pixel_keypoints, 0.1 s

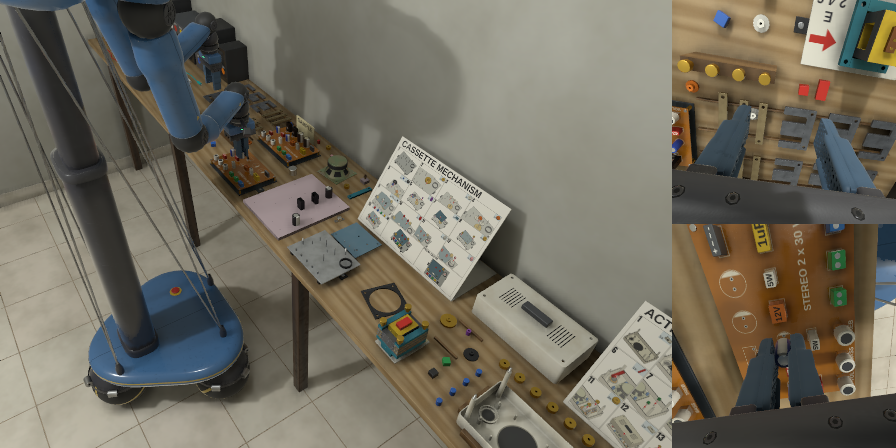R -328 -248 1794, -4 76 65, -81 36 -47, 14. L -464 -533 1941, -5 76 65, -57 -56 60, 60. Base. Camera 1068, 4 -76 -65

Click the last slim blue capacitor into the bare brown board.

R402348507407392506402395509 L374243500 B500500500
